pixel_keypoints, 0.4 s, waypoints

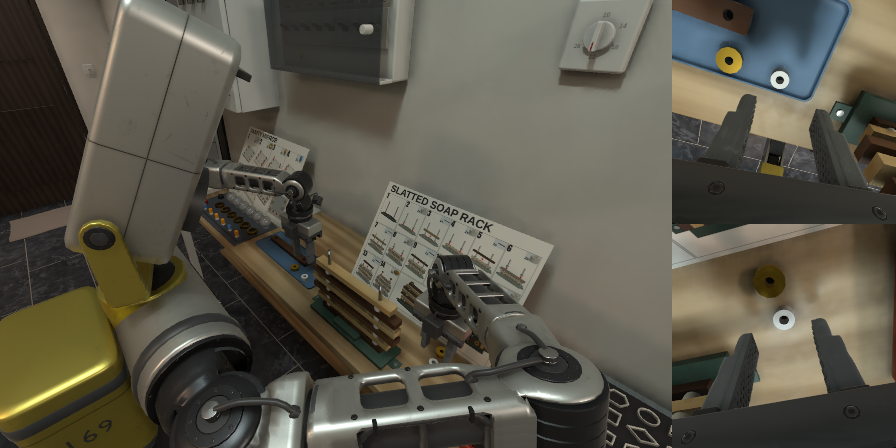R 211 263 693, 1 85 52, 66 39 -65, 44. L -90 85 913, 2 86 52, 73 34 -59, 44. Base. Camera 1425, -1 -85 -52

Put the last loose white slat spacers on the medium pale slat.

R608624500586671500612700500 L464506526474566523460552525 B500500500
